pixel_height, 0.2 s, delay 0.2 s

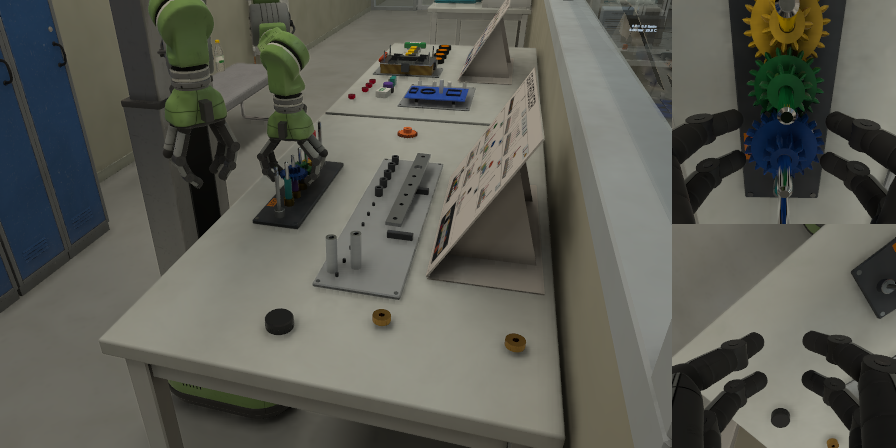R -232 374 854, 0 100 0, 80 0 60, 30, tips 18 -23 146, 18 23 147, -18 23 147, -18 -23 146. L -103 486 1076, 1 100 0, 96 -1 -29, 62, tips 19 39 139, 18 -39 140, -18 -39 140, -18 39 140. Base. Camera 544, -1 49 87, 100 3 0

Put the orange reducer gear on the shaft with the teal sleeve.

R204172170500500500501t500500500i500500500m500500500r500500500 L293162088500500500495t500497497i500503497m500503497r500498497 B500500500
